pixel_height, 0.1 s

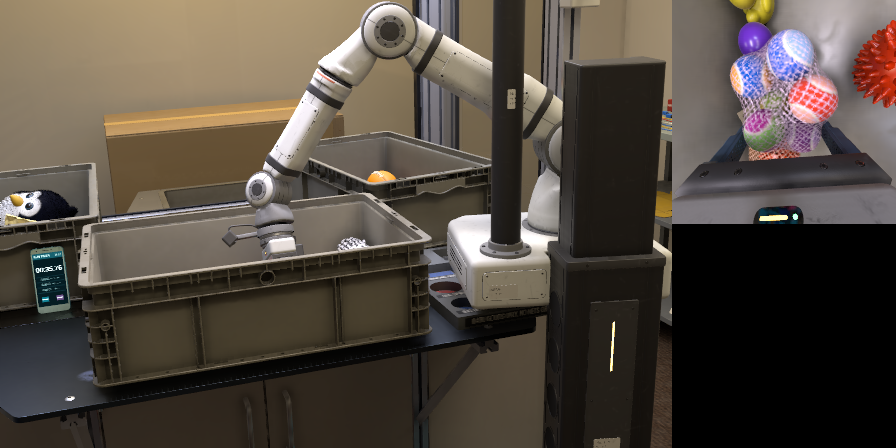R -115 560 1368, 13 88 -45, -23 47 85, 97. Base. Camera 626, -1 28 96, 100 5 0

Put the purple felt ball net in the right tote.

R285290095502500500491 B500500500
